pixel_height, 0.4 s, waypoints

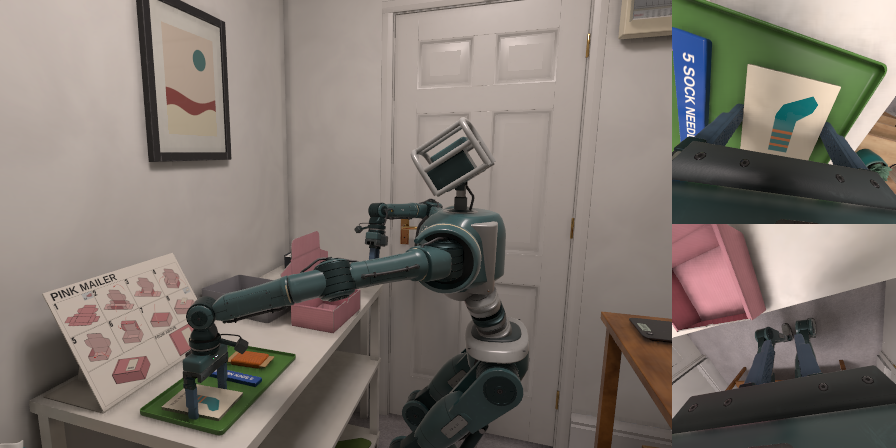R 141 422 1575, -10 97 -24, 40 26 88, 30. L -298 558 901, 0 100 0, -29 0 -96, 105. Base. Camera 574, 0 17 99, 100 1 0

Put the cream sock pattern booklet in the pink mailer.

R373264152 L210372075500504500497 B500500500
